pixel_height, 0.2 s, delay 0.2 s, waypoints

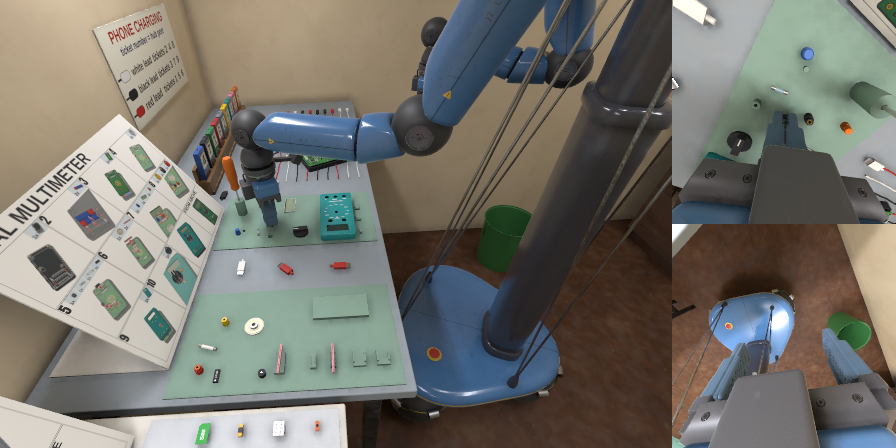R 254 411 975, 0 100 0, 36 0 93, 94. L -175 487 596, 0 100 0, -43 0 90, 6. Base. Camera 509, -3 65 76, 100 4 0

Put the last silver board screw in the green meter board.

L270207047500499500499 B500500500
